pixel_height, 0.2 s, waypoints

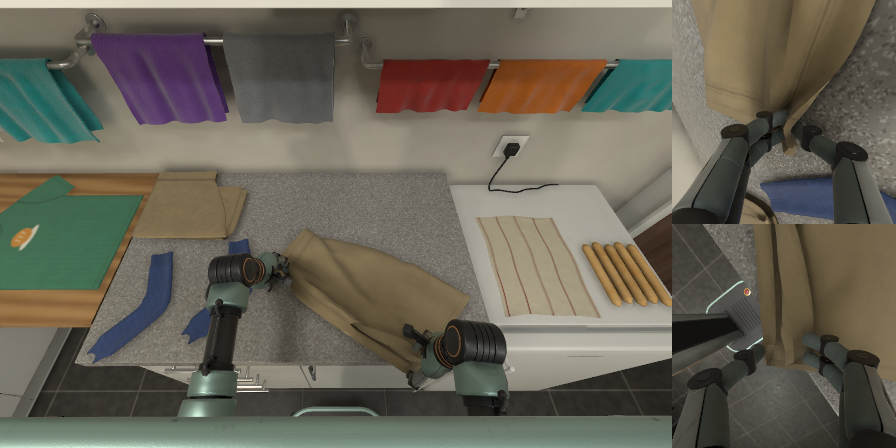R 181 730 142, -16 98 8, 52 2 85, 40, tips 0 -29 146, 12 28 147, -12 28 147. L -151 735 373, 21 86 46, -37 50 -78, 0, tips 0 15 144, 12 -2 146, -12 -3 146. Base. Head 0 54. Camera 909, 0 81 58, 100 0 0

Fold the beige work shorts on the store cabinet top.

R416360186500500500501t500499500i500500500m500500500 L279269174500499500499t500476487i500519488m500520488 B500500500
